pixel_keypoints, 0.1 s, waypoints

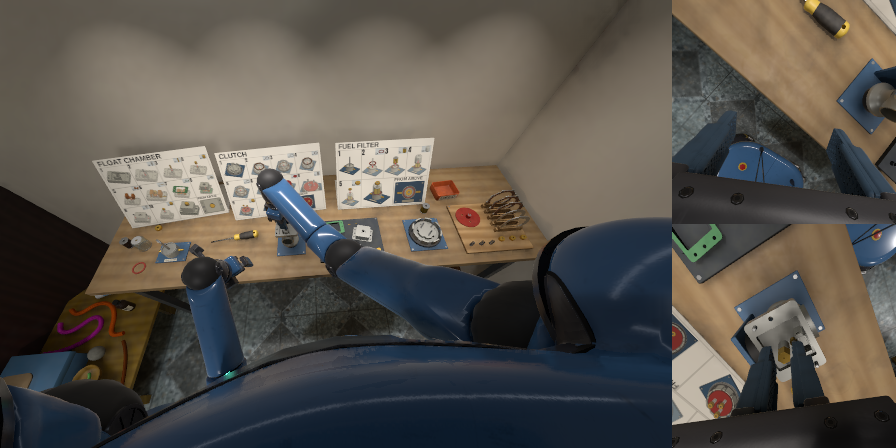R -192 -2 840, 0 54 84, -24 82 -53, 19. L -325 156 720, -11 20 97, 80 -56 21, 94. Base. Camera 864, 0 -54 -84

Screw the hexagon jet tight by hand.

R441468499447491499449504500 L384571500414555500383587500 B500500500
